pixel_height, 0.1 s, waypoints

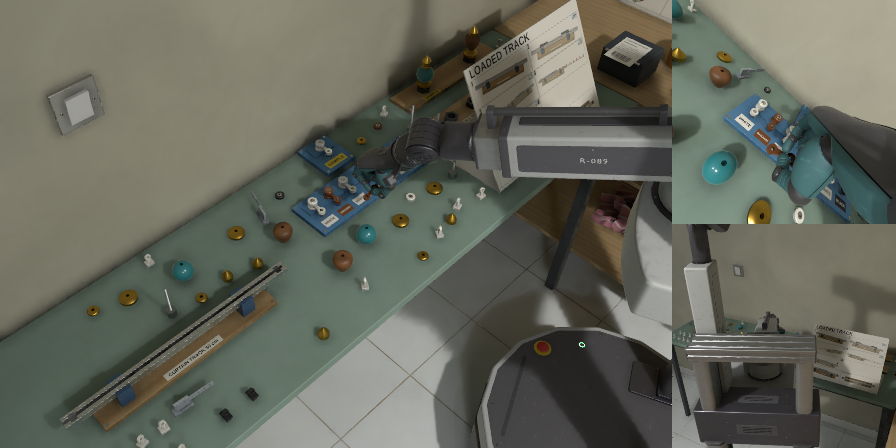R 75 1122 1098, 0 100 -2, -75 1 66, 0, tips 18 38 104, 19 55 103, 7 33 78, -8 30 71, -17 31 63. Base. Camera 1203, 0 74 67, 100 0 0

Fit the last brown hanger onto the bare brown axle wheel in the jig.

R372183081502539499500t500502498i501498498m500500500r500500499l500500502 B500500500
